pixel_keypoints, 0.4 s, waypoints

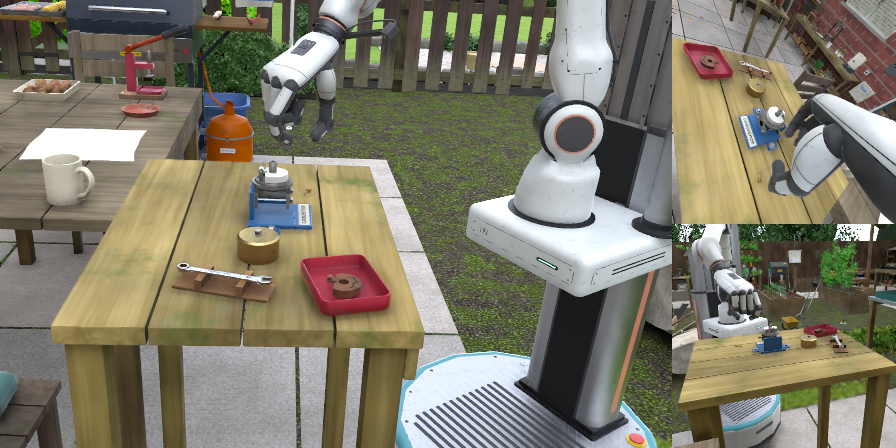R -65 -150 1231, -6 92 39, -70 24 -68, 31, tips 23 29 161, 23 100 158, 9 62 105, -14 57 94, -30 55 84. Base. Camera 477, 6 -91 -40

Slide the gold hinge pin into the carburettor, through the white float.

R474296526478390517462391535t502512494i501489499m500500500r500500500l500500500 B500500500
